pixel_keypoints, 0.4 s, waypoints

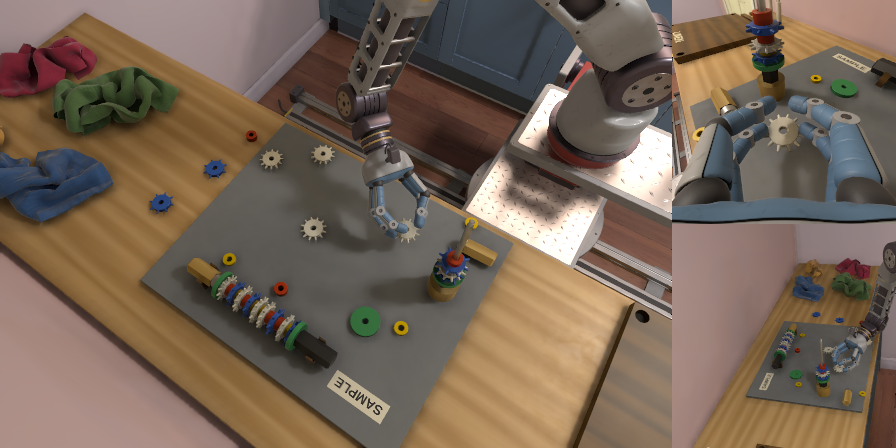R 133 2 871, 34 94 -4, -93 33 -14, 12, tips 18 -15 145, 18 13 144, -18 26 147, -18 -28 147. Base. Camera 853, -4 -47 -88

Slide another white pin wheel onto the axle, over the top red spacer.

R556366386587462385573471385t500501500i500501500m500489497r500511498 B500500500
